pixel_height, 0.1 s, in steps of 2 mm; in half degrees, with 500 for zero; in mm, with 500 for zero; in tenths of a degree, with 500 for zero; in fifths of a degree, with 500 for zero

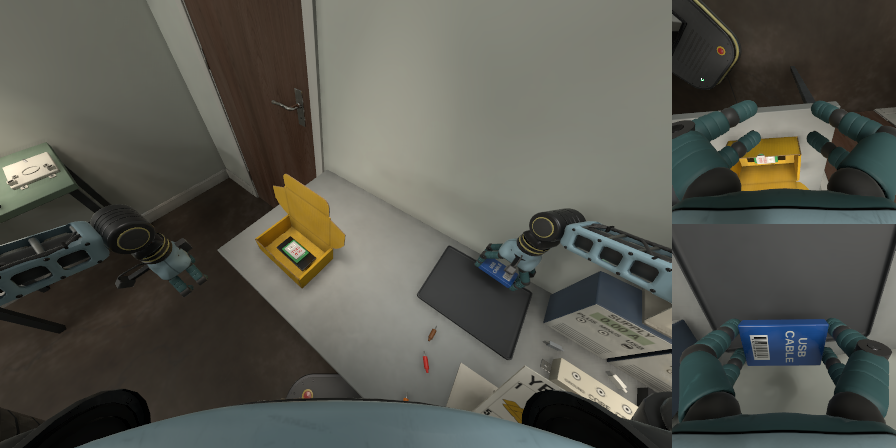R 476 602 296, 1 100 0, -68 0 74, 84, tips 19 -51 131, 19 50 131, -19 50 131, -19 -51 131. L -364 529 248, 0 100 8, -71 -5 70, 49, tips 19 33 116, 19 -32 116, -19 -33 116, -19 33 116. Base. Head 0 52. Camera 1454, 0 79 62, 100 0 0

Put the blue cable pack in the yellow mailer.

R495266436500460501485t500508501i500487501m500487501r500514501 L192274462500500500499t500502500i500499500m500500500r500501500 B500500500 E500500
